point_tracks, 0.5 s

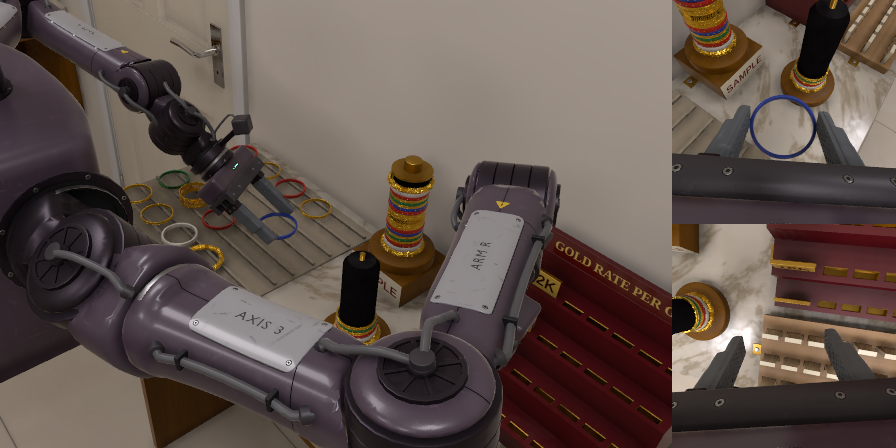R 175 149 854, -2 60 80, 78 52 -36, 78. L -94 -4 1040, 70 68 23, -31 57 -76, 65. Base. Camera 797, 5 -79 -61
0: (490.0, 290.6, 0.758)
1: (438.7, 316.8, 0.872)
2: (503.3, 360.7, 0.836)
10: (219.3, 167.3, 1.013)
11: (265.0, 236.4, 1.008)
12: (285.4, 205.8, 1.072)
base: (0.000, 0.000, 0.000)

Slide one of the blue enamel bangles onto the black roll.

0: (490.3, 290.9, 0.757)
1: (439.0, 317.0, 0.871)
2: (503.6, 361.0, 0.836)
10: (280.1, 157.4, 0.952)
11: (327.0, 231.8, 0.944)
12: (347.0, 201.1, 1.005)
